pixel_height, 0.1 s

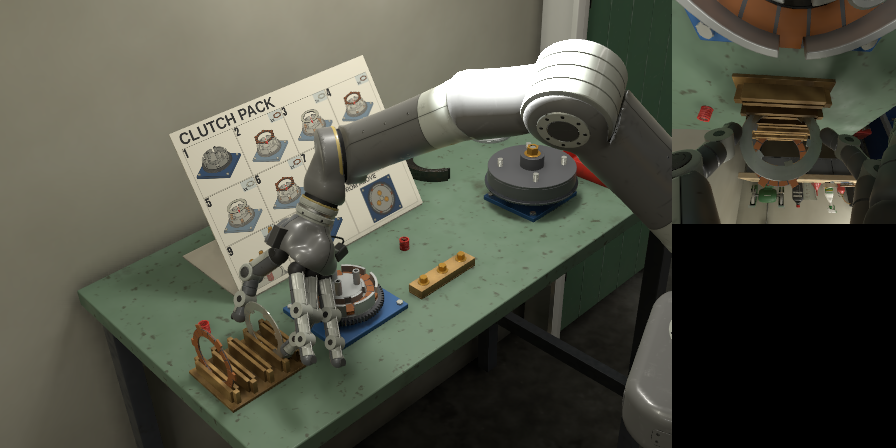R -163 837 1006, -45 79 -42, 67 -1 -74, 92, tips 0 -62 176, 30 123 158, 0 54 178, -30 121 161. Base. Camera 897, -4 55 84, 100 7 0

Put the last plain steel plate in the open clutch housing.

R266323066500500500484t500504500i500496503m500496500r500499500 B500500500
